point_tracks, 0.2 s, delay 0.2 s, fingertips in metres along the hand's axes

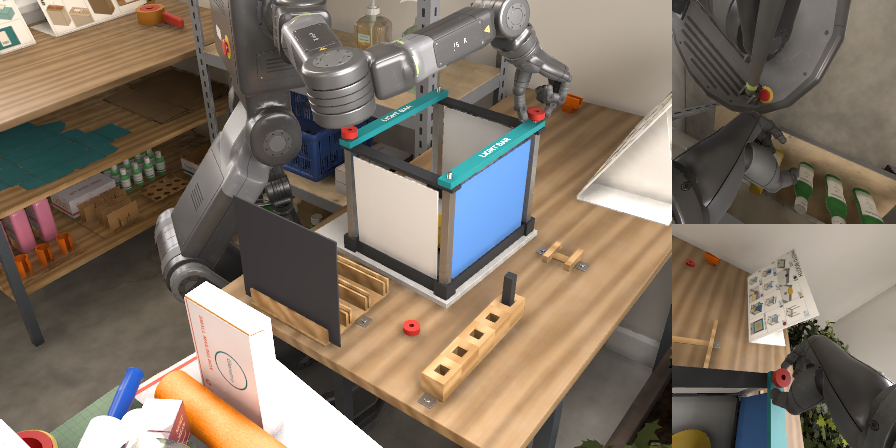R 359 -201 1270, 3 83 55, 93 -22 28, 20, tips 15 23 124, 15 71 125, 6 44 72, -10 41 63, -22 40 57. L -159 31 2193, -7 16 98, -33 -93 13, 27, tips 15 -17 124, 15 -76 126, 7 -44 74, -10 -40 66, -21 -39 59. Base. Camera 1629, -5 -83 -56
0: (543.3, 46.4, 1.203)
1: (525.2, 113.2, 1.264)
2: (544.1, 109.2, 1.275)
3 thumb: (0.015, 0.023, 0.124)
4 index: (0.015, 0.071, 0.125)
5 middle: (0.006, 0.044, 0.072)
6 ring: (-0.010, 0.041, 0.063)
7 little: (-0.022, 0.040, 0.057)
10: (283.9, 227.1, 2.075)
11: (281.4, 226.0, 2.196)
12: (286.4, 240.2, 2.190)
13 thumb: (0.015, -0.017, 0.124)
14 index: (0.015, -0.076, 0.126)
15 middle: (0.007, -0.044, 0.074)
16 ring: (-0.010, -0.040, 0.066)
17 little: (-0.021, -0.039, 0.059)
base: (0.000, 0.000, 0.000)

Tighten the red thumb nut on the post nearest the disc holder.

0: (543.4, 46.4, 1.203)
1: (533.6, 115.7, 1.254)
2: (536.8, 106.6, 1.285)
3 thumb: (0.015, 0.023, 0.125)
5 middle: (0.006, 0.044, 0.074)
6 ring: (-0.010, 0.040, 0.066)
7 little: (-0.021, 0.040, 0.058)
10: (283.9, 227.1, 2.075)
11: (281.5, 226.0, 2.196)
12: (286.4, 240.1, 2.190)
14 index: (0.015, -0.075, 0.126)
16 ring: (-0.010, -0.040, 0.065)
